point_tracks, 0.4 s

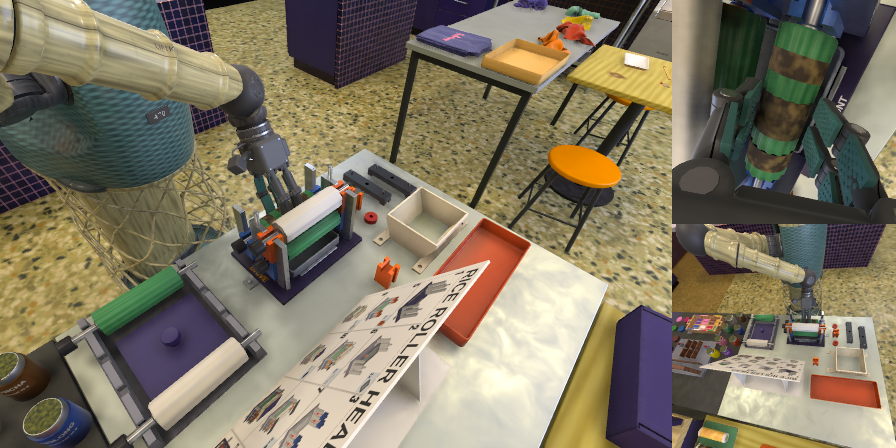R -108 -36 687, 26 84 48, -68 -19 71, 52. Base. Camera 1432, 5 -68 -73
0: (261.5, 150.9, 0.630)
1: (293.0, 208.2, 0.662)
2: (273.2, 203.0, 0.713)
base: (0.000, 0.000, 0.000)

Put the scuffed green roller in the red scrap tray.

0: (263.6, 156.9, 0.636)
1: (294.8, 213.5, 0.668)
2: (275.1, 207.9, 0.719)
